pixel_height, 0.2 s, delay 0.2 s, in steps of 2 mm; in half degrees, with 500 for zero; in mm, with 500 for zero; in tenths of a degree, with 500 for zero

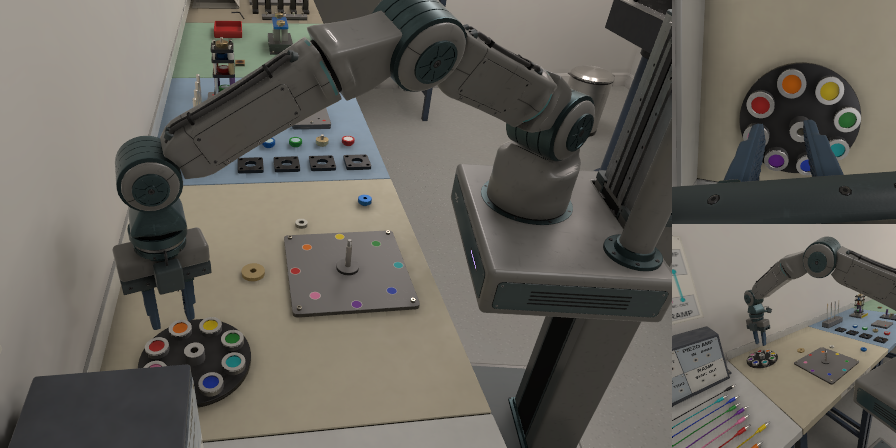R -199 559 553, 0 100 -1, 90 0 44, 35. Base. Camera 1490, 3 58 81, 100 -5 0

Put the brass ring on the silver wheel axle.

R213273465500463501516 B500500500
